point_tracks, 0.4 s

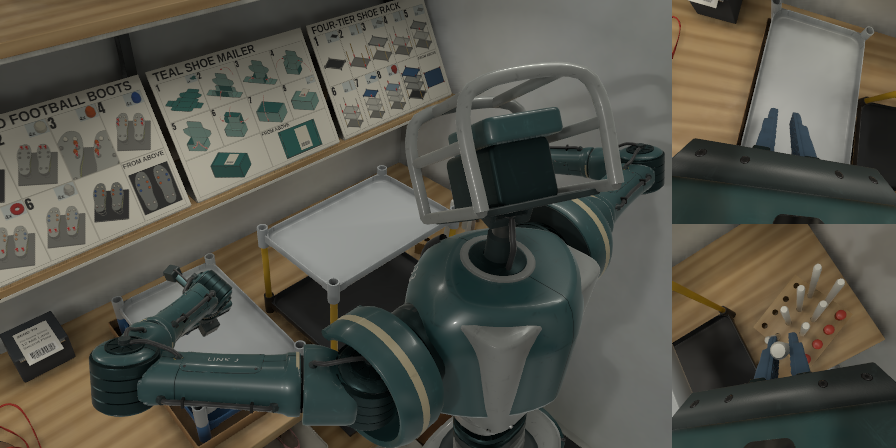R 343 -73 1612, -19 38 90, 92 -25 30, 15. L -292 206 1259, -34 42 84, 77 -39 51, 18. Base. Camera 1127, -1 -80 -60
0: (485.5, 174.4, 1.503)
1: (460.7, 196.8, 1.607)
2: (472.1, 193.6, 1.617)
10: (201.3, 306.3, 1.158)
11: (200.1, 319.8, 1.269)
12: (183.5, 328.7, 1.249)
base: (0.000, 0.000, 0.000)

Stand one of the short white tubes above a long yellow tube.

0: (490.0, 138.8, 1.442)
1: (466.5, 163.7, 1.548)
2: (473.3, 162.0, 1.554)
